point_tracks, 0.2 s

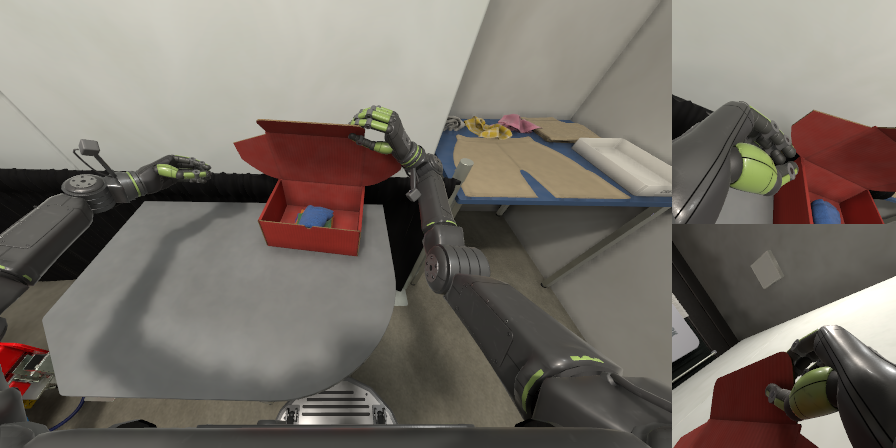R 44 -217 525, -97 -22 15, -5 -41 -91, 12, tips 21 37 124, 21 68 126, 4 60 125, -13 60 122, -27 62 109. L -349 -140 594, 95 4 32, 20 72 -67, 3, tips 15 -38 124, 21 -57 125, 4 -56 125, -12 -57 121, -28 -59 109. Base. Head 0 48. Camera 1360, 0 -67 -74
0: (405.8, 138.5, 0.507)
1: (353.8, 135.4, 0.540)
2: (354.2, 124.7, 0.510)
3: (0.021, 0.037, 0.124)
4: (0.021, 0.068, 0.126)
5: (0.004, 0.060, 0.125)
6: (-0.013, 0.060, 0.122)
7: (-0.027, 0.062, 0.109)
10: (148.6, 164.4, 0.556)
11: (202.7, 172.6, 0.587)
12: (204.4, 167.7, 0.602)
13: (0.015, -0.038, 0.124)
14: (0.021, -0.057, 0.125)
15: (0.004, -0.056, 0.125)
16: (-0.012, -0.057, 0.121)
17: (-0.028, -0.059, 0.109)
base: (0.000, 0.000, 0.000)
head: (-0.001, 0.837)

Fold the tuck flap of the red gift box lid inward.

0: (404.3, 145.7, 0.511)
1: (353.3, 138.3, 0.538)
2: (353.5, 132.2, 0.520)
3: (0.017, 0.053, 0.118)
4: (0.021, 0.054, 0.122)
5: (0.004, 0.055, 0.123)
6: (-0.013, 0.061, 0.122)
7: (-0.028, 0.063, 0.110)
10: (148.9, 164.2, 0.556)
11: (202.8, 172.6, 0.587)
12: (204.6, 167.6, 0.603)
13: (0.015, -0.037, 0.124)
14: (0.021, -0.056, 0.125)
16: (-0.012, -0.058, 0.121)
